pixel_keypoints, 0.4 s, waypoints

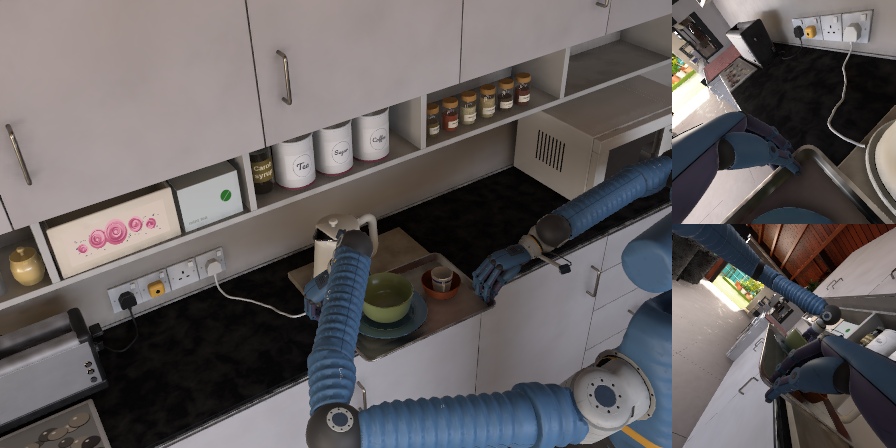R 393 187 1820, -40 85 35, -83 -17 -53, 5, tips 14 31 145, 22 51 142, 6 53 142, -11 56 137. L -27 216 1818, 12 64 76, 92 -35 15, 0, tips 15 -36 144, 20 -53 144, 5 -48 143, -11 -48 137. Camera 2210, -6 -81 -58

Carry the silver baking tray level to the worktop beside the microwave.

R700520527680578524676577526t503531495i498486493m500491495r500498499 L517560518525599517518603517t496476496i500521489m501511494r501506497
